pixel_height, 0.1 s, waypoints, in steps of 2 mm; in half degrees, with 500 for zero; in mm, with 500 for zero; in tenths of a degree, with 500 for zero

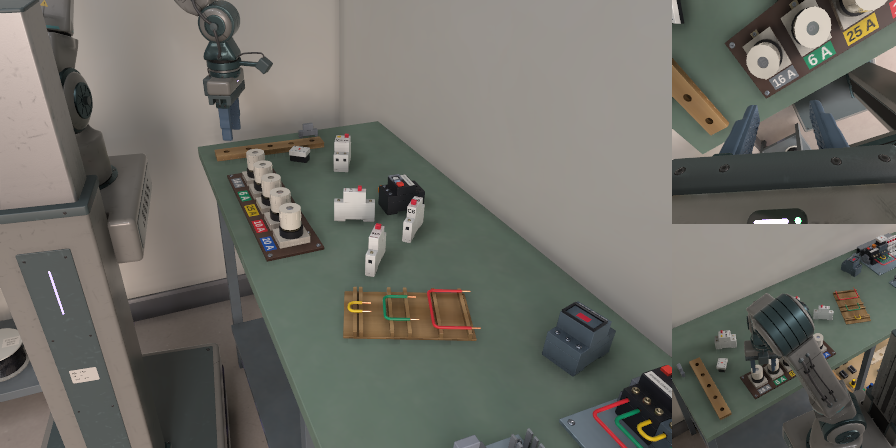R -228 441 1121, 0 100 1, -12 1 -99, 52. Base. Camera 1378, 0 52 85, 100 0 0

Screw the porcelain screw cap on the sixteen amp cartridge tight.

R225129468500447499500 B500500500
